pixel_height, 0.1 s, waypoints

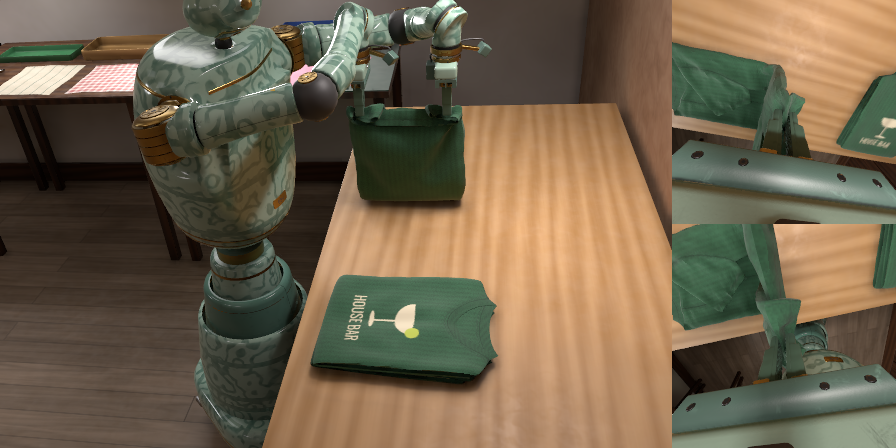R -11 703 1520, -1 100 -2, -16 -2 -99, 7. L 191 703 1485, 0 100 -1, -17 -1 -99, 7. Base. Camera 993, -5 56 83, 100 10 0

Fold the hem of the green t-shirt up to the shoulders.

R359106295500500500497 L446104297500500500498 B500499500
